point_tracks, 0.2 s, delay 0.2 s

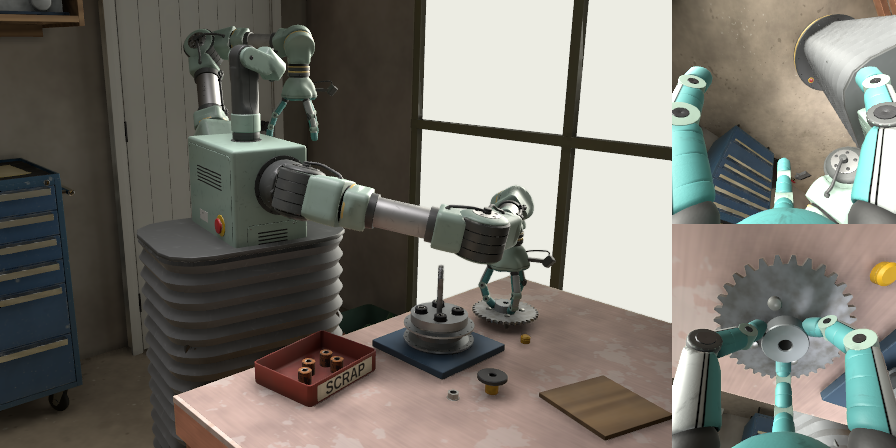R 397 188 1584, 0 97 25, -78 16 -60, 41, tips 0 -27 146, 26 14 146, -25 14 146. L -100 -251 1855, 0 97 26, 51 22 -83, 142, tips 0 82 147, 71 -41 147, -71 -41 147. Base. Camera 636, 0 -97 -26
0: (507.8, 254.1, 1.554)
1: (512.6, 300.1, 1.602)
2: (496.3, 306.1, 1.566)
3: (0.000, -0.027, 0.146)
4: (0.026, 0.014, 0.146)
5: (-0.025, 0.014, 0.146)
10: (298.1, 87.1, 1.824)
11: (313.1, 134.9, 1.787)
12: (285.3, 128.5, 1.922)
13: (0.000, 0.082, 0.147)
14: (0.071, -0.041, 0.147)
15: (-0.071, -0.041, 0.147)
base: (0.000, 0.000, 0.000)

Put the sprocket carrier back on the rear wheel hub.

0: (508.0, 245.4, 1.545)
1: (510.6, 292.3, 1.591)
2: (498.3, 296.8, 1.564)
3: (0.000, 0.003, 0.130)
4: (-0.011, -0.007, 0.120)
5: (0.011, -0.005, 0.122)
10: (298.1, 87.0, 1.823)
11: (313.2, 134.9, 1.787)
12: (285.4, 128.5, 1.922)
